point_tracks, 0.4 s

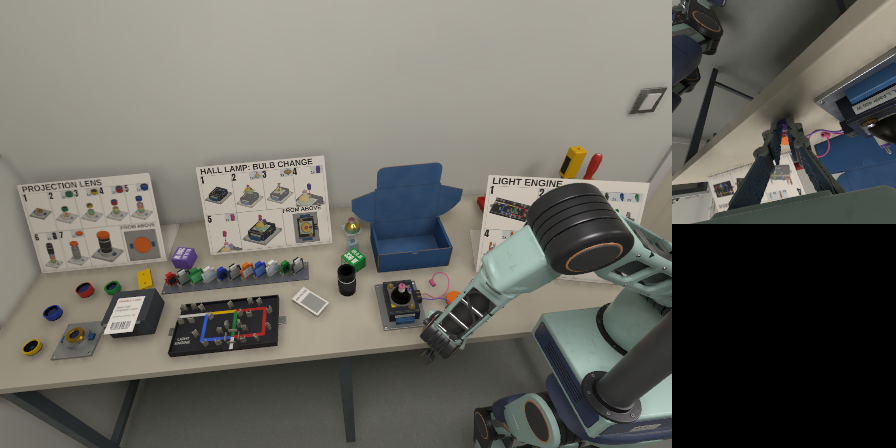R 312 263 975, 35 14 92, -88 -27 38, 11. Base. Camera 896, -5 -73 -68
0: (446.7, 325.3, 0.864)
1: (455.4, 322.0, 0.969)
2: (443.8, 317.7, 0.981)
base: (0.000, 0.000, 0.000)

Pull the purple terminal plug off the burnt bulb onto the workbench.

0: (446.4, 326.4, 0.868)
1: (452.9, 322.5, 0.975)
2: (445.6, 319.7, 0.983)
